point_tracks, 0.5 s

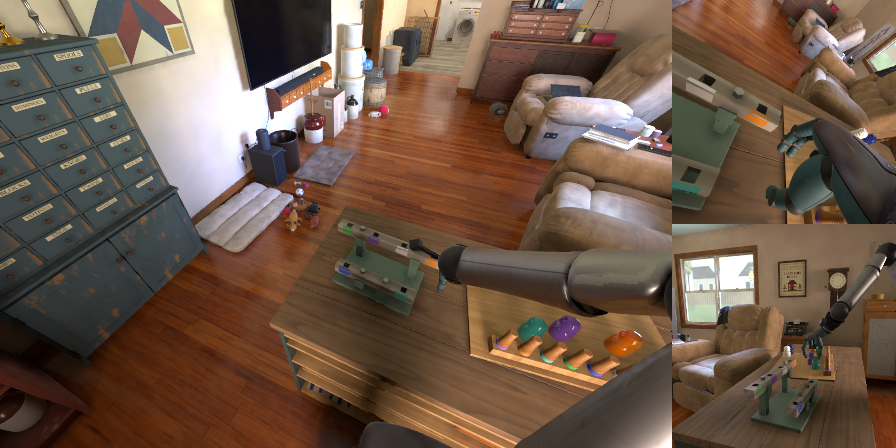R 309 163 744, 0 72 69, 64 -53 55, 46, tips 15 16 124, 24 77 126, 6 79 125, -10 41 66, -21 39 59. Base. Camera 797, 0 -73 -69
0: (457.7, 253.5, 0.661)
1: (439.0, 288.5, 0.725)
2: (448.8, 273.2, 0.762)
3: (0.015, 0.016, 0.124)
4: (0.024, 0.077, 0.126)
5: (0.006, 0.079, 0.125)
6: (-0.010, 0.041, 0.066)
7: (-0.021, 0.039, 0.059)
base: (0.000, 0.000, 0.000)

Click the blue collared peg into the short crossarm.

0: (522.5, 270.5, 0.605)
1: (500.4, 305.9, 0.671)
2: (499.7, 290.6, 0.703)
3: (0.015, 0.026, 0.123)
4: (0.023, 0.070, 0.125)
5: (0.006, 0.072, 0.125)
6: (-0.010, 0.041, 0.065)
